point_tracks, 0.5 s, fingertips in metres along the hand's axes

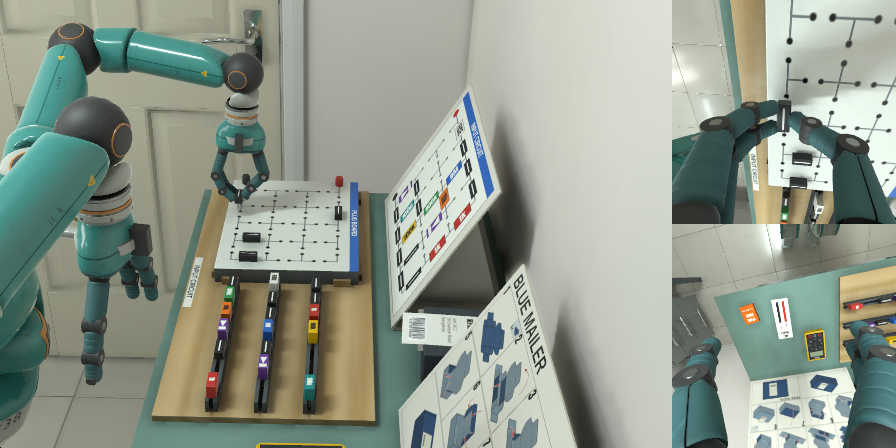R -239 113 1014, -2 85 52, 16 -51 84, 126, tips 0 -75 146, 12 74 147, -12 74 147. L -180 -60 1713, -8 86 51, 100 8 2, 7, tips 0 12 144, 12 -12 146, -12 -12 146. Base. Camera 931, 2 -85 -52
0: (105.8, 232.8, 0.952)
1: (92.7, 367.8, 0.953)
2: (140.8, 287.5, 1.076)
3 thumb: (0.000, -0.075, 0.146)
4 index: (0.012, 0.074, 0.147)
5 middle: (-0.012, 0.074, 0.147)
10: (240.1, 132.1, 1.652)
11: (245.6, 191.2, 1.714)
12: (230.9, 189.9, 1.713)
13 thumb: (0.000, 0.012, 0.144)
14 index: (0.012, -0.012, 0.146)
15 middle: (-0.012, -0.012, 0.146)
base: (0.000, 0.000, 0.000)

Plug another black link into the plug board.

0: (106.1, 233.0, 0.952)
1: (92.9, 368.0, 0.953)
2: (141.0, 287.6, 1.076)
10: (240.6, 148.3, 1.669)
11: (244.2, 206.4, 1.730)
12: (233.6, 205.5, 1.729)
13 thumb: (0.000, -0.015, 0.128)
14 index: (0.012, 0.011, 0.134)
15 middle: (-0.012, 0.012, 0.134)
